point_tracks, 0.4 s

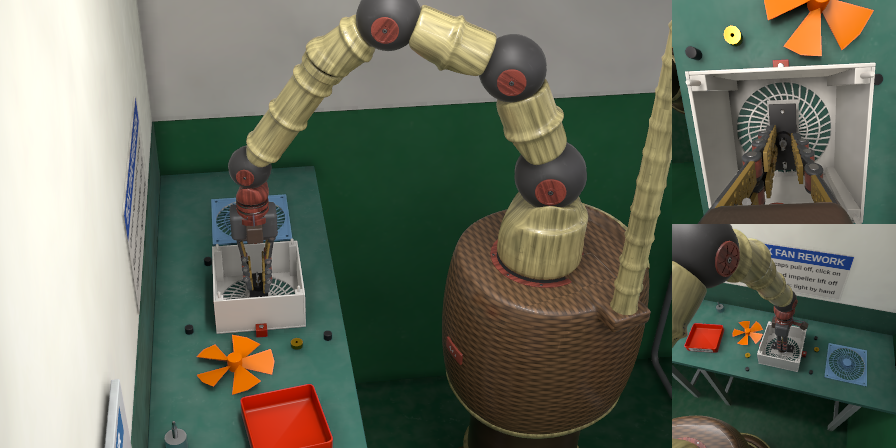R -163 116 2035, 1 81 58, -99 7 -9, 20. Base. Camera 1344, 0 -81 -59
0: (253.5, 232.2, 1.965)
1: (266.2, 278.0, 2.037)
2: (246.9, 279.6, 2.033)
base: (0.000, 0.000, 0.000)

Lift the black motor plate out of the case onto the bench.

0: (253.2, 222.5, 1.952)
1: (264.0, 269.1, 2.023)
2: (248.9, 270.3, 2.020)
